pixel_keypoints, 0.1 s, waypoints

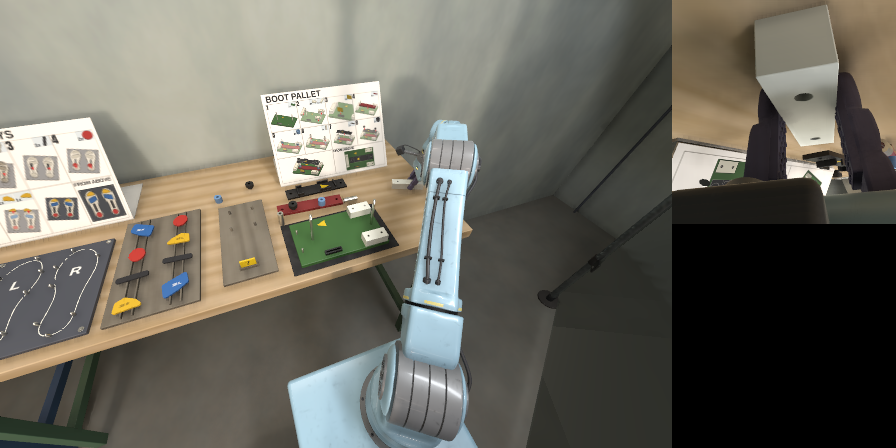R 265 -154 930, -37 62 69, -5 73 -69, 25. Camera 1448, 0 -69 -73

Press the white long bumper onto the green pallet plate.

R593395500572432491572438510
